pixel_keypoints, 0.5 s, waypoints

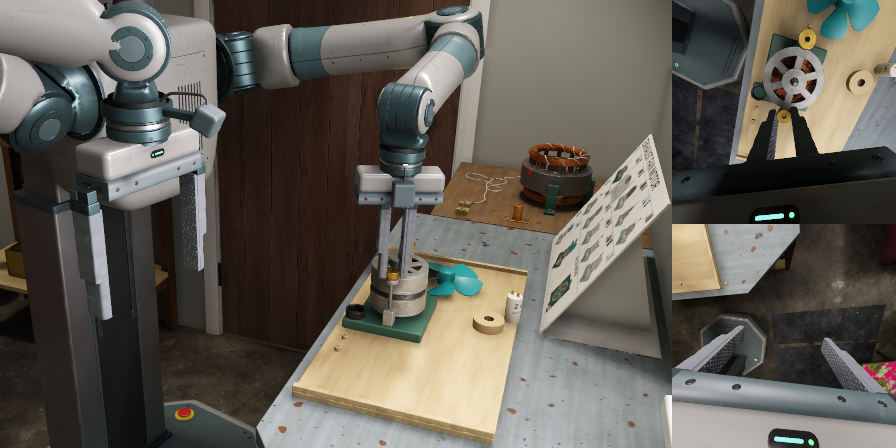R -206 62 788, -4 92 39, -53 31 -79, 128. L 90 71 1136, -4 92 39, 100 0 10, 22. Base. Camera 635, 4 -92 -39

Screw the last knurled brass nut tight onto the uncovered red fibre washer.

R308429501360547501262622501 L561460500562567496549563505 B500500500
